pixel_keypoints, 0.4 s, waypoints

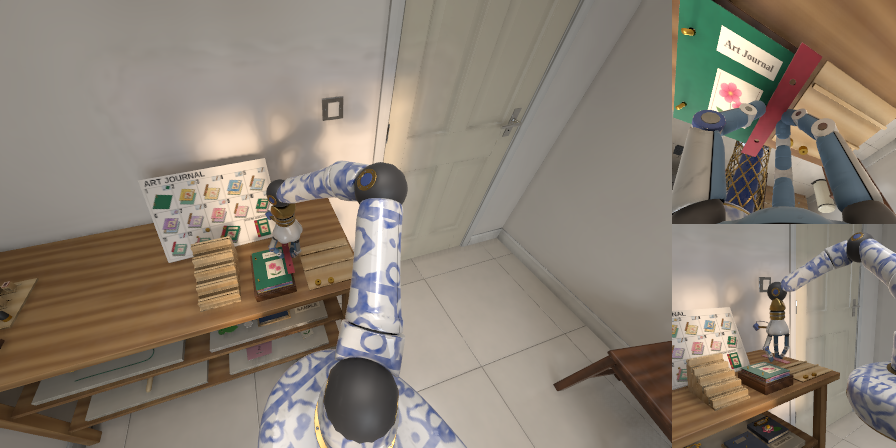R -149 96 895, 0 71 70, 95 -21 21, 13, tips 0 -32 146, 6 2 147, -5 2 147. Base. Camera 1601, 0 -71 -70

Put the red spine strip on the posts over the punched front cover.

R425513476429551480436548478t500508498i487494492m513494492 B500499500
